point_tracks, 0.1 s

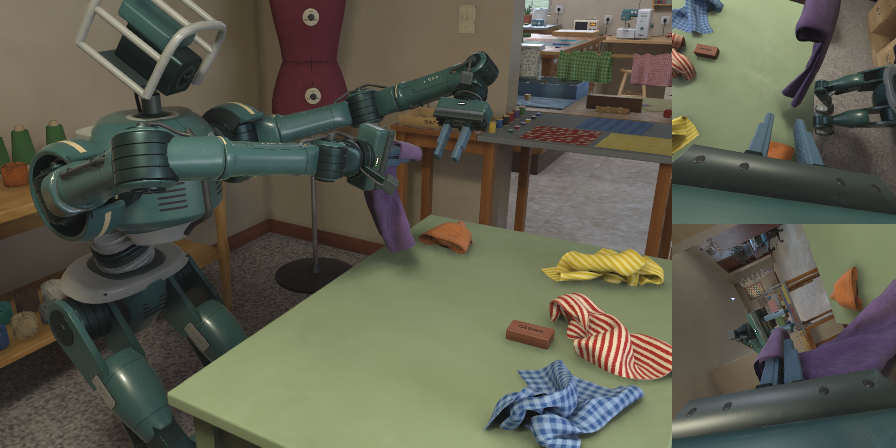R 126 -130 1215, 68 -11 73, -22 91 35, 4. L 232 -146 1339, -38 89 -24, -81 -20 55, 29. Base. Camera 1362, -2 -94 -35
0: (360.8, 156.4, 1.128)
1: (403.7, 148.2, 1.211)
2: (400.4, 160.2, 1.220)
10: (465.8, 103.7, 1.368)
11: (436.0, 150.9, 1.353)
12: (457.3, 154.2, 1.326)
base: (0.000, 0.000, 0.000)

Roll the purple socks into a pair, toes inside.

0: (361.4, 158.4, 1.130)
1: (404.7, 150.9, 1.213)
2: (400.6, 160.4, 1.222)
